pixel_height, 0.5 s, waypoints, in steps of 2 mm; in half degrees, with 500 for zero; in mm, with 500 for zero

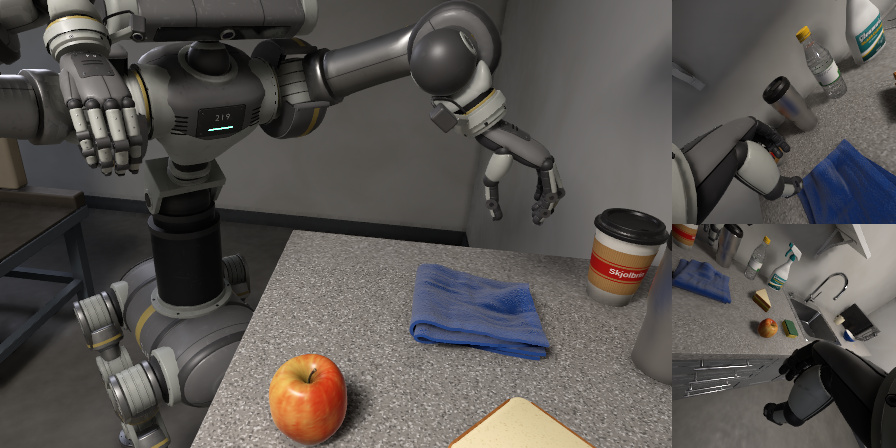R -237 187 535, 0 100 0, 61 0 -79, 40, tips 13 13 104, 18 66 105, 3 66 105, -10 66 102, -23 68 92. L 232 239 542, 10 99 -2, -96 10 26, 34, tips 13 -16 104, 18 -63 105, 3 -63 105, -11 -63 102, -23 -65 91. Camera 1300, 2 44 90, 100 -4 0

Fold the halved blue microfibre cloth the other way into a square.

R120156556500500500501t500500500i500501500m500500500r500500500l500500500 L519230512501568502501t500501500m500500500
